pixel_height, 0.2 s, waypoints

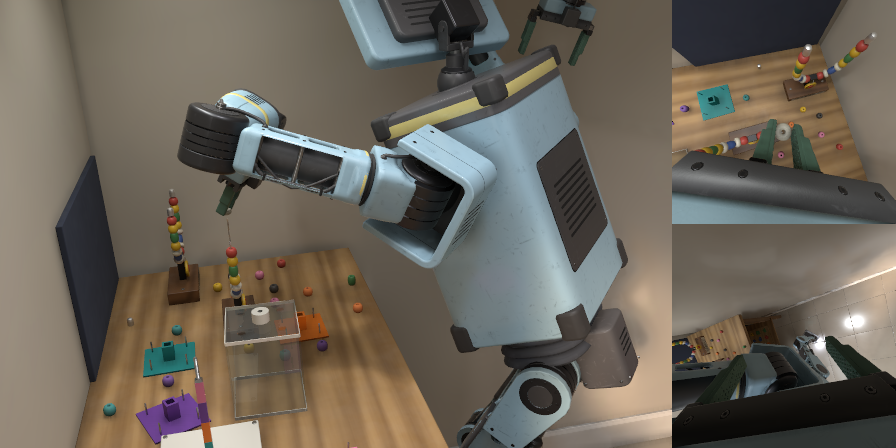R 452 282 1638, -29 94 19, 96 28 8, 110. L -264 517 1427, -48 86 15, 30 0 95, 22. Base. Camera 765, -2 37 93, 100 6 0

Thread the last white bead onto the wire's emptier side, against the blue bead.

R547053483 L225210237500500500479 B500500500
